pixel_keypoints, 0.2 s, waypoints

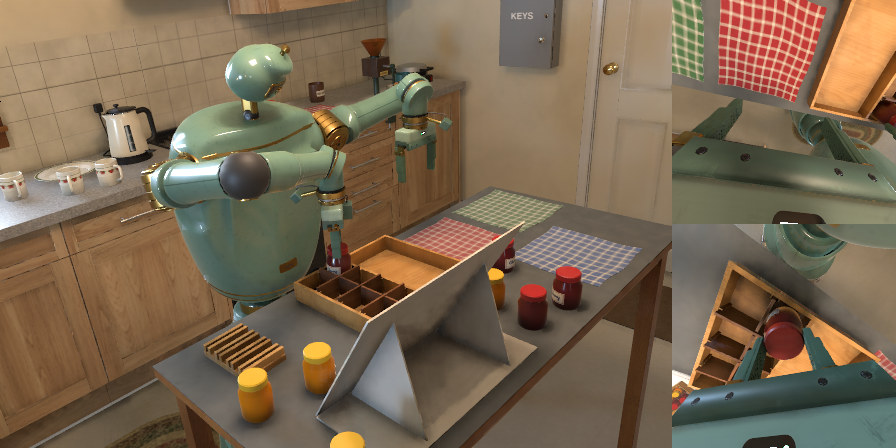R 3 56 1373, 10 91 41, 2 -41 91, 51. L 213 -139 1508, 9 91 40, -72 34 -61, 110. Base. Camera 716, -9 -91 -40

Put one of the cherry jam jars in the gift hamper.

R495468502500545505500528498 L578354500 B500500500
